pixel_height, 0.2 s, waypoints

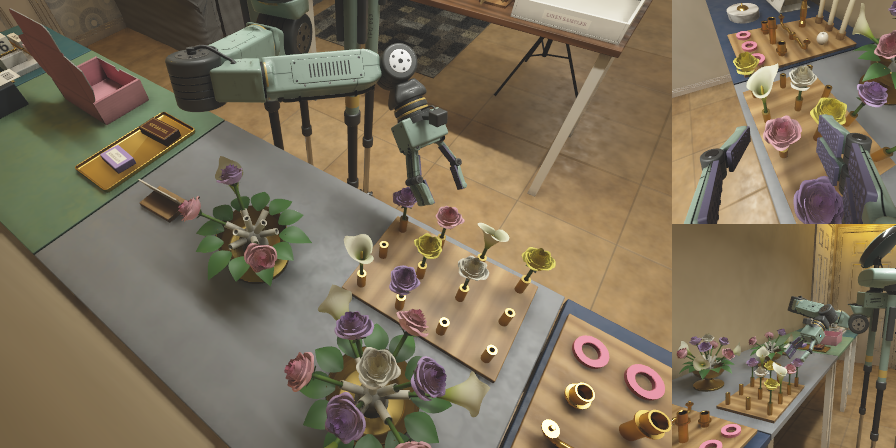R 187 565 519, 36 64 -67, -88 0 -48, 72. Base. Camera 737, -2 79 61, 100 3 0

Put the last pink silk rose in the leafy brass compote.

R441190169 B500500500
